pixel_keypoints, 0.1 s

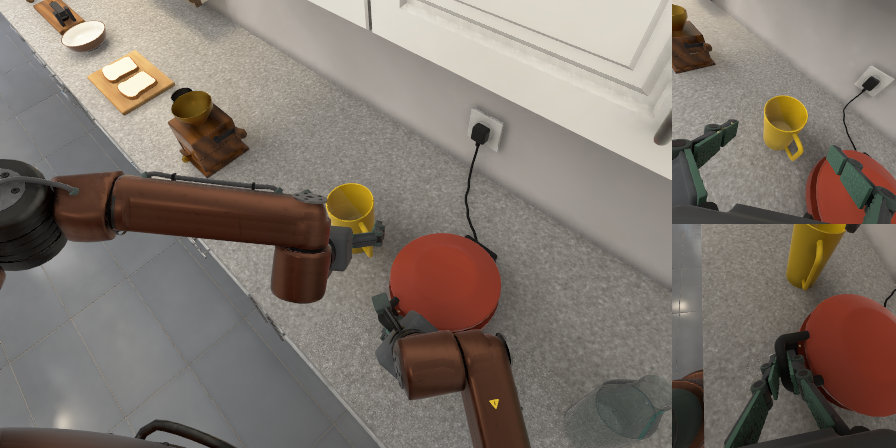R 109 198 824, -2 7 100, 66 -74 7, 15. L 8 0 847, 21 -24 95, 98 8 -20, 138. Camera 882, -12 -56 -82

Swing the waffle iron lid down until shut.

R568676500551665500561647500 L488524500543503500464494500
